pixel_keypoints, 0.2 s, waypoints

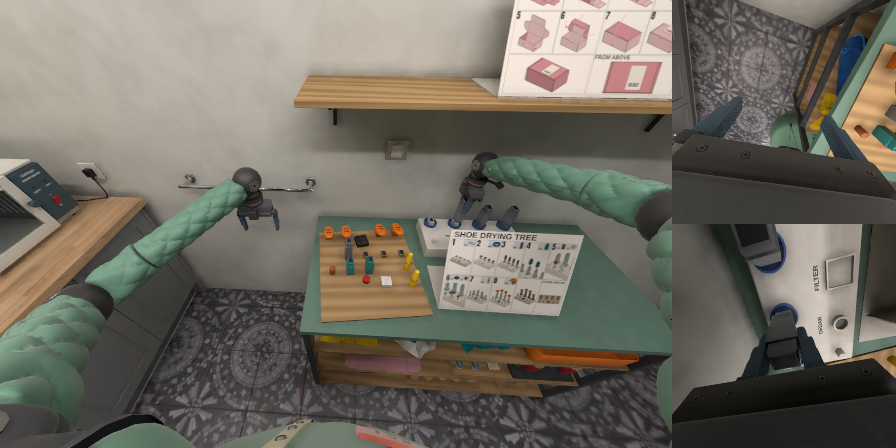R 550 -72 1004, 0 72 70, -6 70 -72, 36. L -285 11 893, 0 72 70, 100 0 0, 110. Base. Camera 1639, 0 -71 -70

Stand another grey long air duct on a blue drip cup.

R637439500623468495627478505 L418467500442503500409503500 B500500500
